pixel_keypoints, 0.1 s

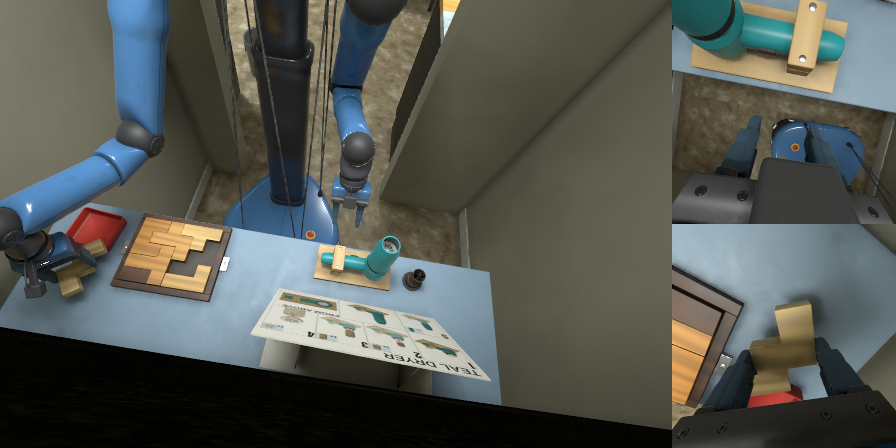R -614 103 731, -17 42 89, -83 43 -36, 69. L 28 -12 871, -10 72 68, -99 -14 0, 52. Base. Camera 834, 12 -44 -89

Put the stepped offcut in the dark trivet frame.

R224532514270544512237578508 L515440500 B500500500
